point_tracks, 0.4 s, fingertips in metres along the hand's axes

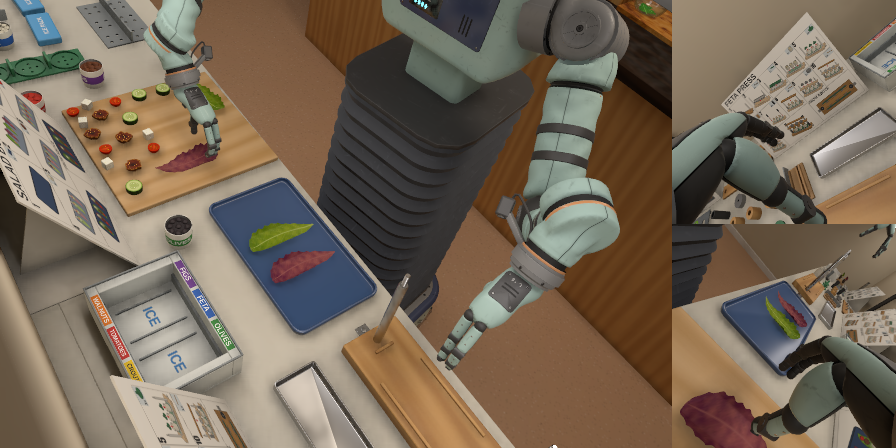R -264 -167 1149, -18 63 76, 61 67 -42, 57, tips 12 5 105, 18 74 105, 3 74 105. L 170 141 741, -17 62 76, 68 -49 55, 81, tips 13 10 103, 18 -89 104, 3 -90 105. Base. Camera 908, 17 -63 -76
0: (202.5, 90.6, 1.058)
1: (192.6, 127.4, 1.165)
2: (212.3, 151.1, 1.133)
3 thumb: (0.012, 0.005, 0.105)
4 index: (0.018, 0.074, 0.105)
5 middle: (0.003, 0.074, 0.105)
10: (504.4, 281.9, 0.650)
11: (488.2, 310.8, 0.769)
12: (444.8, 357.2, 0.714)
13 thumb: (0.013, 0.010, 0.103)
14 index: (0.018, -0.089, 0.104)
15 middle: (0.003, -0.090, 0.105)
base: (0.000, 0.000, 0.000)

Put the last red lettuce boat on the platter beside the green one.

0: (193.4, 87.3, 1.078)
1: (184.2, 123.8, 1.185)
2: (203.7, 146.9, 1.153)
3 thumb: (0.012, 0.004, 0.105)
10: (504.2, 281.9, 0.650)
11: (488.1, 310.7, 0.769)
12: (444.7, 357.1, 0.714)
